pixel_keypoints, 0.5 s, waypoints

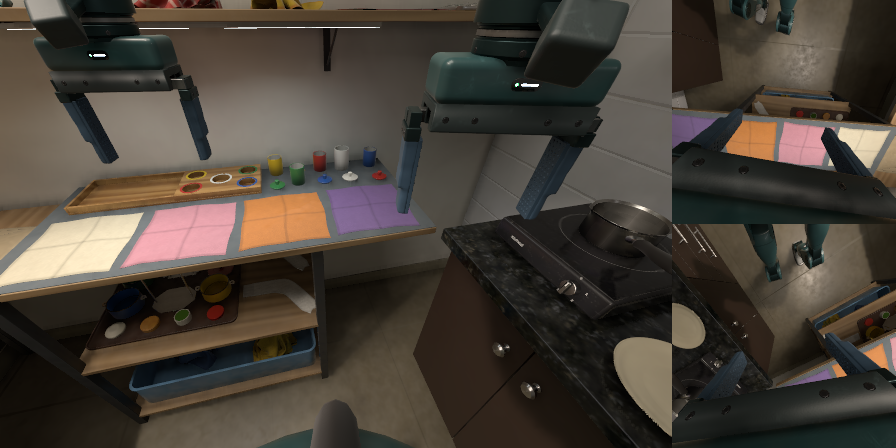R 128 -22 257, 0 79 61, -100 -5 6, 110. L -234 -96 340, 0 79 62, -100 5 -7, 110. Base. Head 0 38. Camera 482, 0 -79 -61

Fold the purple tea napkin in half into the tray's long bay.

R659308673681513538568457703 L298270572287439486384403621
